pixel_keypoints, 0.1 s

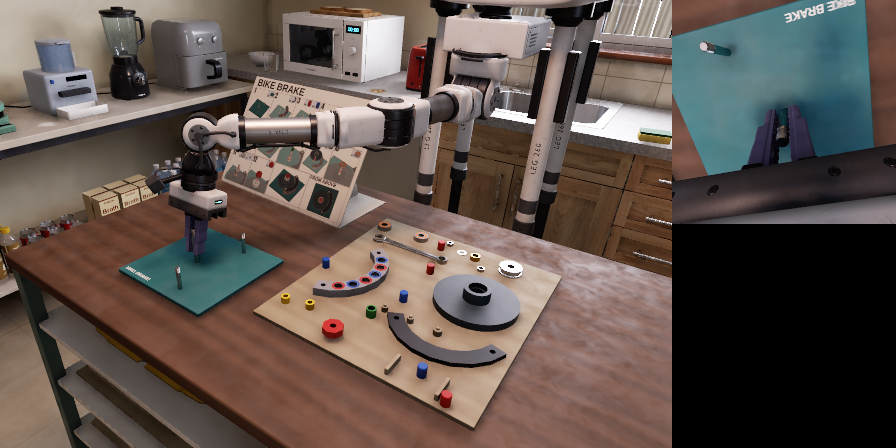R -274 44 955, -14 94 31, -81 -29 51, 12. Base. Camera 536, 2 -89 -46

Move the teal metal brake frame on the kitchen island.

R362440498363531501356527494 B500500500
